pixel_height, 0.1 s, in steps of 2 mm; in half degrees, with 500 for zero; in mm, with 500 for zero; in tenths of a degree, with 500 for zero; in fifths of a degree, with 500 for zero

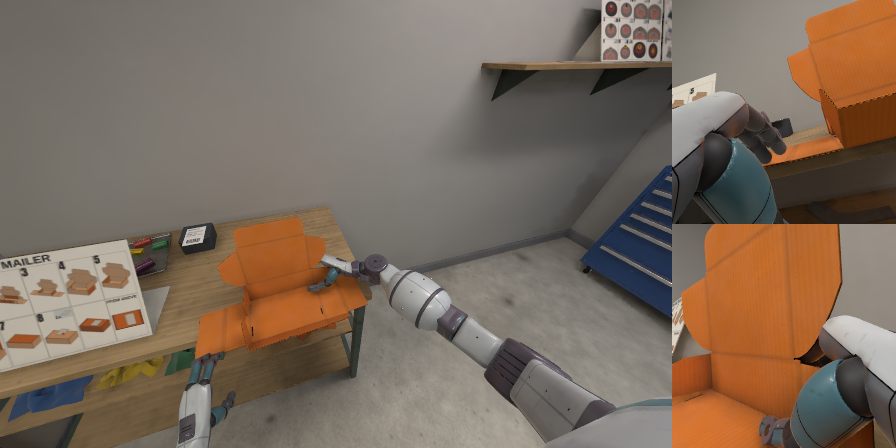R -100 670 539, -76 58 -30, -60 -45 65, 30, tips 31 37 152, 30 87 155, 6 86 155. L -307 700 240, -3 66 75, 41 69 -60, 90, tips 21 -3 153, 29 -113 154, 6 -113 154. Base. Head -15 37. Camera 1532, 0 60 80, 100 0 0

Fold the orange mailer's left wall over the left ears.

R308282428501500499507t491493501i500498500m500499500 L227385392512496508501t500500500i500500500m500500500 B500500500
